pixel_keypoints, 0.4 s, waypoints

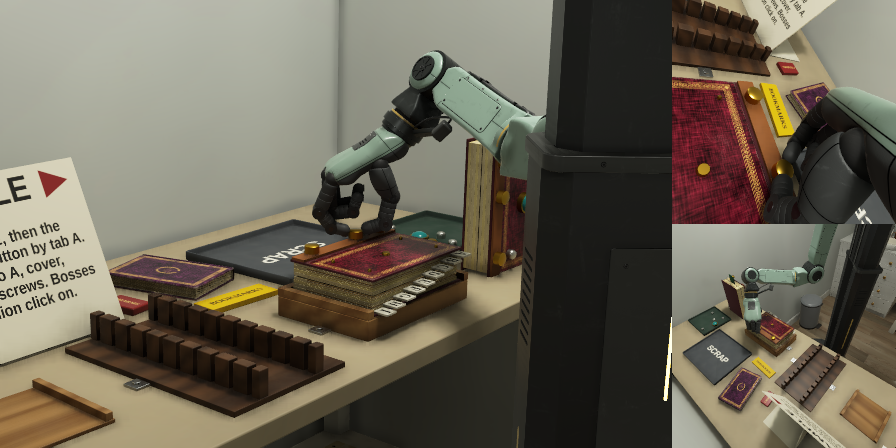R 27 19 1664, -1 97 25, -100 1 -9, 6, tips 22 38 128, 24 73 130, 8 52 86, -13 48 76. Base. Camera 535, 1 -97 -26

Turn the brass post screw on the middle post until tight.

R521399500525518496513516503t501508497i501494497m500500494r500501495 B500500500
